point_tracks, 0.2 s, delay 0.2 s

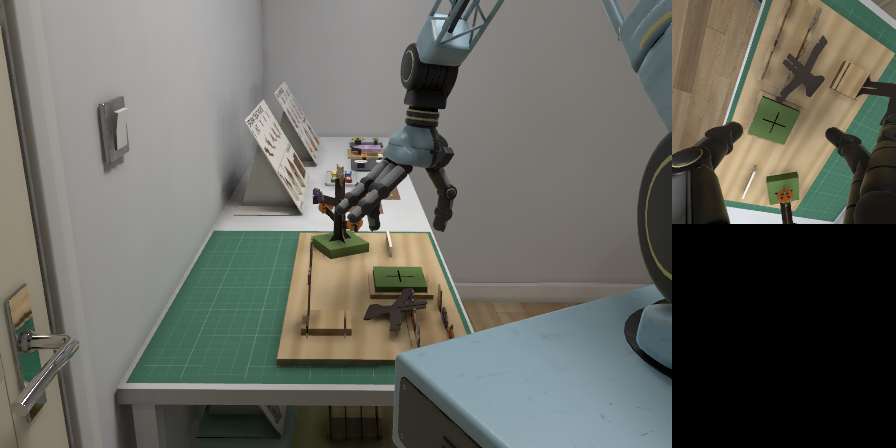R 136 -8 1171, -10 97 24, -93 -1 -37, 113, tips 0 -68 176, 30 125 157, 0 68 178, -30 125 157. Camera 538, 0 -95 -32
0: (416.0, 155.3, 1.142)
1: (438.1, 219.0, 1.196)
2: (375.3, 218.3, 1.146)
3: (0.000, -0.068, 0.176)
4: (0.030, 0.125, 0.157)
5: (0.000, 0.068, 0.178)
6: (-0.030, 0.125, 0.157)

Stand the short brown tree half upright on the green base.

0: (415.4, 167.7, 1.119)
1: (432.6, 229.2, 1.177)
2: (392.1, 237.0, 1.107)
3: (0.000, -0.060, 0.176)
4: (0.030, 0.124, 0.158)
5: (0.000, 0.051, 0.178)
6: (-0.030, 0.124, 0.158)
